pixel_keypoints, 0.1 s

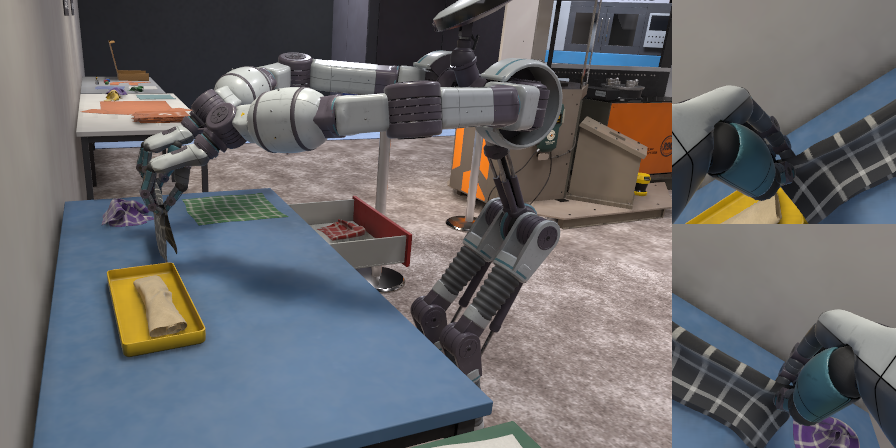R -491 -113 1563, -24 94 25, -90 -12 -42, 0, tips 21 51 152, 28 68 154, 5 64 152. L -413 -40 1371, -23 94 24, 90 11 42, 0, tips 24 -54 151, 31 -72 154, 6 -68 152. Base. Camera 1433, 4 -94 -33

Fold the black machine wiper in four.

R327373501324437500316436500t504526488i501481492m501495497 L335401500t501478490i498520492m500505498 B500500500
